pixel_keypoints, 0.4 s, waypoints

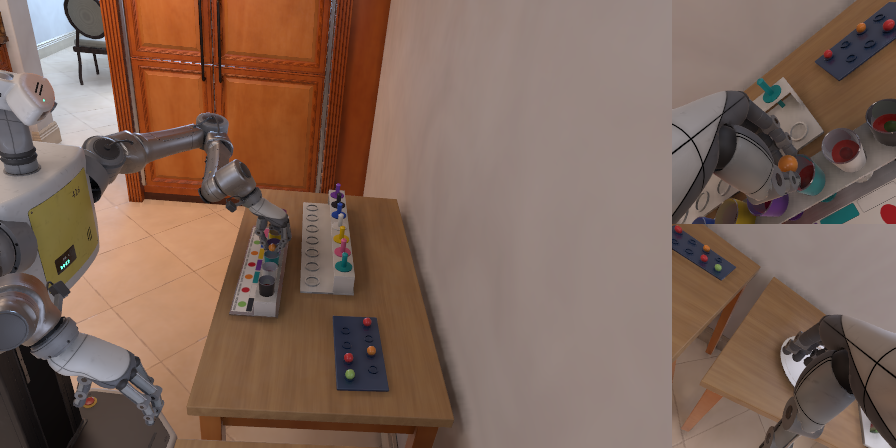R -355 288 778, -10 85 52, 99 11 0, 104, tips 9 -10 133, 25 112 135, 7 113 135, -11 113 131. L -183 64 1374, -9 85 52, -100 -8 -5, 15, tips 16 -34 134, 25 -65 135, 6 -64 135, -11 -46 61. Base. Camera 908, 10 -85 -52

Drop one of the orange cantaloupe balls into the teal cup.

R272683500 L437481503432534503439534503t501486496i499508497m500506497r500501500
